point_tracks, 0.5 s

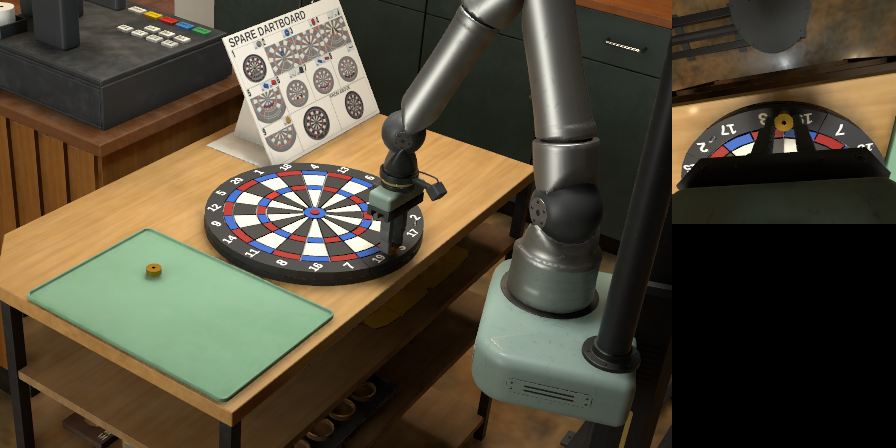R 102 34 1900, -7 86 50, -62 36 -70, 25. Base. Camera 1029, 7 -86 -50
0: (396.9, 183.9, 1.839)
1: (397.6, 236.9, 1.916)
2: (383.2, 246.0, 1.884)
base: (0.000, 0.000, 0.000)

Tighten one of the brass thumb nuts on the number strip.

0: (397.0, 183.9, 1.839)
1: (400.5, 242.8, 1.898)
2: (380.9, 240.2, 1.901)
